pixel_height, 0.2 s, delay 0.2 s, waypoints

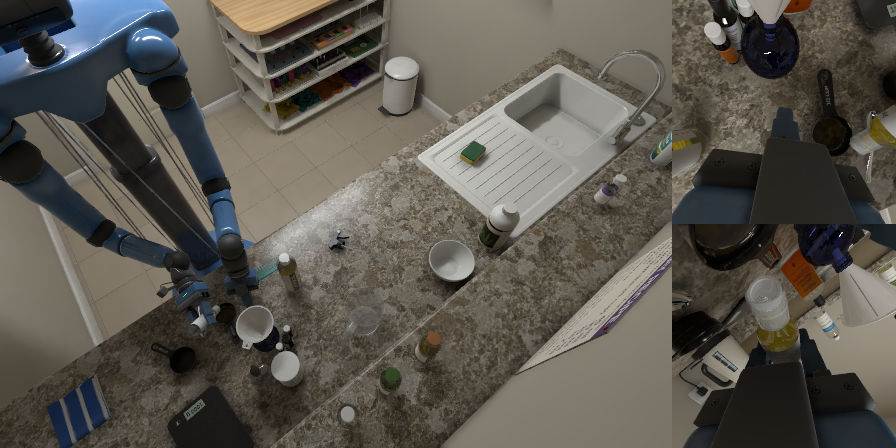R -438 1097 318, 49 18 -85, 79 -50 36, 41. L -325 1154 393, 13 83 -55, -98 1 -22, 0. Base. Camera 1215, -4 86 52, 100 4 0

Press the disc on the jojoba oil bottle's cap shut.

R202327107511503480499 L249306060500500500501
